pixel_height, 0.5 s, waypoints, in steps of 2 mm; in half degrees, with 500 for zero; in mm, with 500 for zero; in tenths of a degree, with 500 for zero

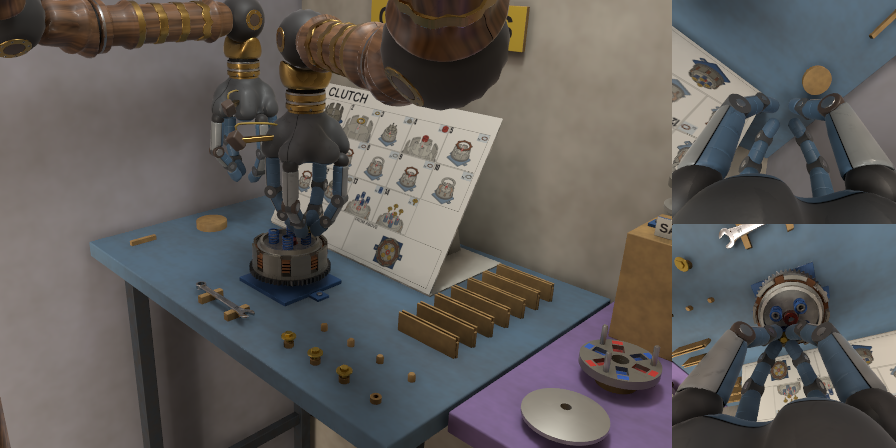R -42 382 977, 0 100 0, 35 0 94, 14, tips 0 -17 179, 17 0 179, 0 16 179, -17 0 179. L -167 374 1233, 0 100 0, -79 0 -62, 26, tips 0 23 179, 23 0 179, 0 -23 179, -23 0 179. Base. Camera 1307, 0 36 93, 100 -1 0

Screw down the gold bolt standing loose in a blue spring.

R305225461500617499486t500502499i497501499m499497499r504500499 L246169467500500500501t500500500i500500500m500500500r500500500 B500500500
